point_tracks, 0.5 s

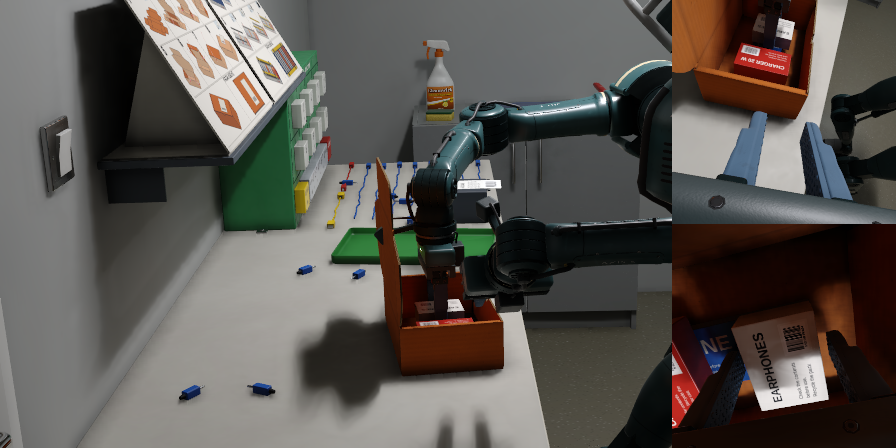R 168 142 1756, 6 96 27, -6 -27 96, 68. L 218 100 1467, -3 34 94, 100 -7 5, 29. Base. Camera 667, -6 -96 -28
0: (434.4, 239.5, 1.723)
1: (440.6, 318.3, 1.713)
2: (432.7, 299.7, 1.798)
10: (508.1, 269.3, 1.354)
11: (510.2, 294.3, 1.468)
12: (474.9, 296.8, 1.465)
base: (0.000, 0.000, 0.000)

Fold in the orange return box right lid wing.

0: (432.9, 188.4, 1.721)
1: (439.0, 266.6, 1.706)
2: (426.2, 253.4, 1.790)
10: (488.8, 245.6, 1.356)
11: (492.5, 273.0, 1.469)
12: (457.3, 275.6, 1.467)
